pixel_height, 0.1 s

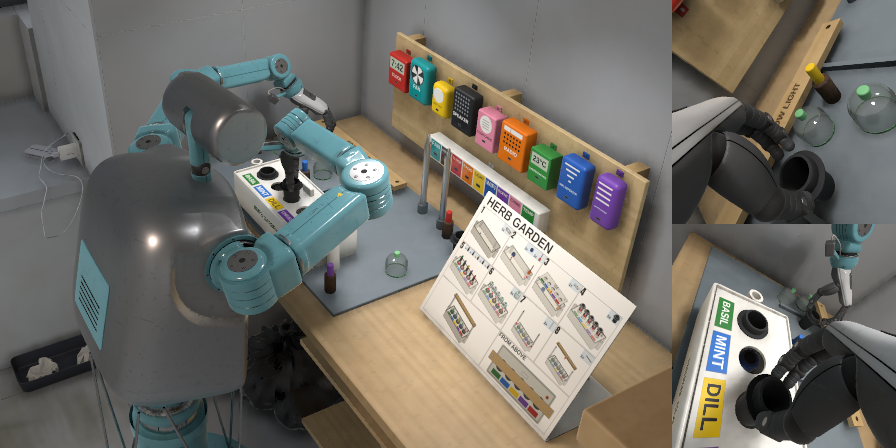R -95 1050 1715, 0 100 1, 0 -1 100, 36, tips 15 20 124, 24 70 125, 6 73 125. L -48 1118 2063, 0 100 0, -100 0 0, 46, tips 15 -16 124, 24 -77 125, 7 -78 125. Base. Camera 1193, 1 57 82, 100 -1 0

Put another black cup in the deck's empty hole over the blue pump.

R290187120500500500485t501510498i500496499m500493498 L313135071500500500492t500496500i500505500m500505500
